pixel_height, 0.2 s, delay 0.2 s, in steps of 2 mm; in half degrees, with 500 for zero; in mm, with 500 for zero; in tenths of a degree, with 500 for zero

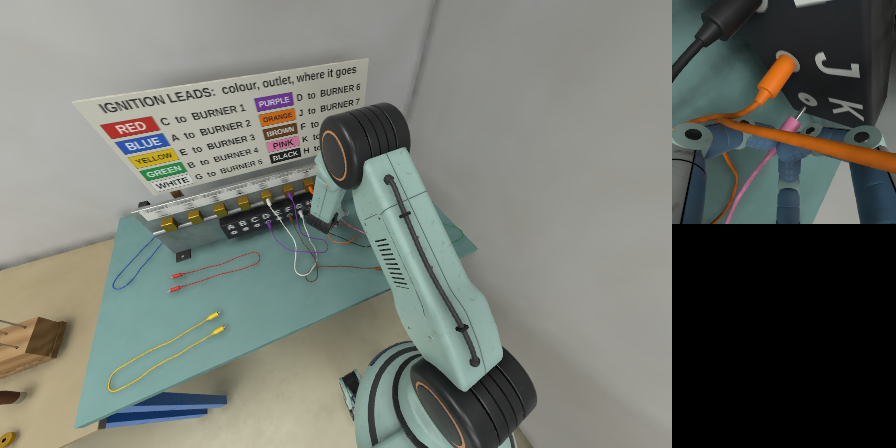R -7 664 601, 13 66 74, 64 -62 45, 3, tips 0 -13 134, 2 1 127, -8 10 133. Base. Camera 1547, 0 78 62, 100 0 0

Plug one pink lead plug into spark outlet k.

R333209440501506490497t500508494i499499501m507491493 B500500500
